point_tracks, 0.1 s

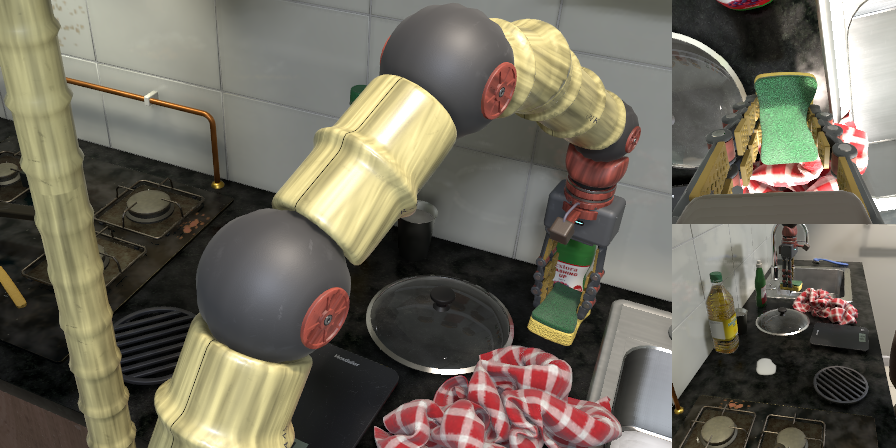R 333 108 1131, -1 82 58, 82 34 -46, 47. Camera 856, 2 -82 -57
0: (578.8, 229.8, 1.062)
1: (541.2, 287.9, 1.146)
2: (585.0, 305.3, 1.115)

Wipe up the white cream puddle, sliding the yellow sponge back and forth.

0: (557.8, 221.8, 1.068)
1: (522.1, 280.9, 1.151)
2: (564.7, 296.6, 1.123)
